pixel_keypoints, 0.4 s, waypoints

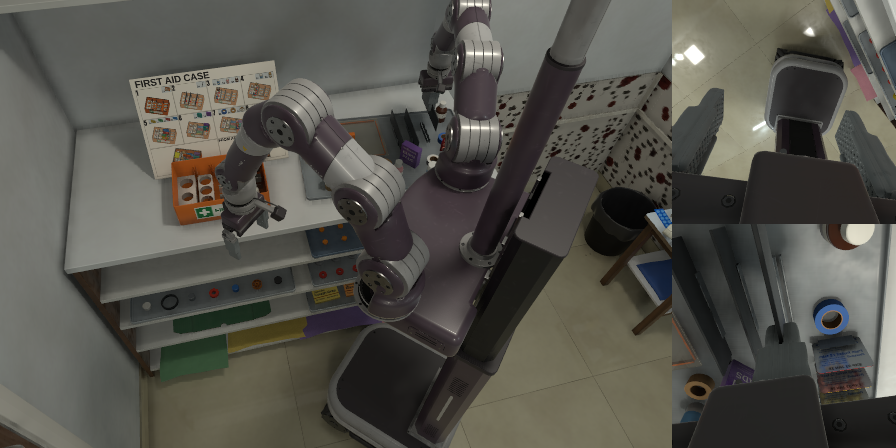R 303 -380 1608, -2 61 79, 99 -11 11, 2. L -203 32 1171, -2 61 79, 52 -67 53, 94. Base. Camera 1168, 2 -61 -80

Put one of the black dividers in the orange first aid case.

R576272473568320475571320473 L406470500427495500397544500
